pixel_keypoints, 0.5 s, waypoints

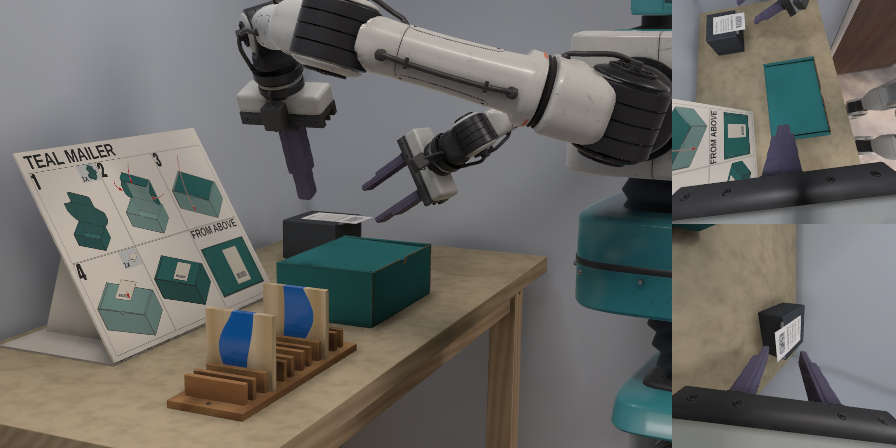R 75 -42 1961, -59 41 69, -37 -90 22, 54. L -43 -52 1570, 18 82 55, 90 8 -43, 0. Base. Camera 423, 0 -98 -18

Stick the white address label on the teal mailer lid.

R564439518531508517516455517 L453340500
